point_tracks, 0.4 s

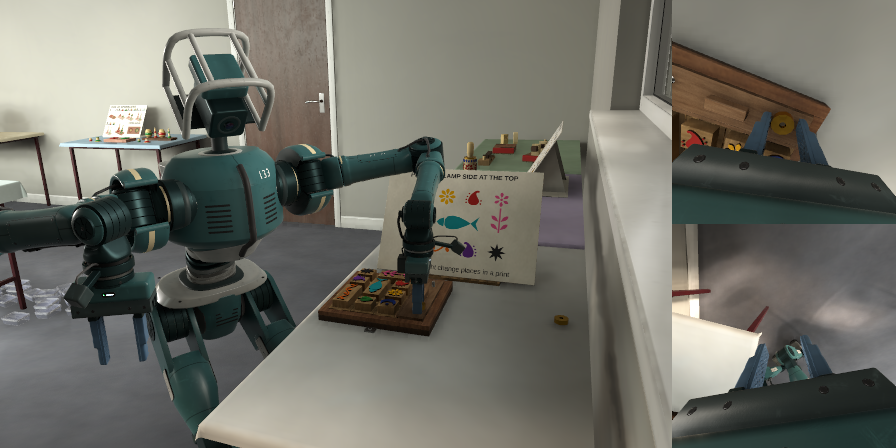R -321 195 836, 4 96 29, -99 7 -10, 46. L 184 179 1238, 4 96 29, -24 29 -93, 36. Base. Camera 580, -4 -96 -29
0: (110.6, 278.6, 0.801)
1: (145.1, 350.2, 0.840)
2: (100.2, 354.2, 0.833)
10: (417.7, 252.6, 1.203)
11: (416.1, 308.5, 1.212)
12: (418.5, 298.0, 1.264)
base: (0.000, 0.000, 0.000)

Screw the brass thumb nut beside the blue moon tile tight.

0: (110.7, 278.6, 0.802)
1: (145.1, 350.1, 0.840)
2: (100.2, 354.2, 0.833)
10: (417.8, 252.6, 1.204)
11: (426.6, 307.1, 1.217)
12: (408.4, 299.2, 1.259)
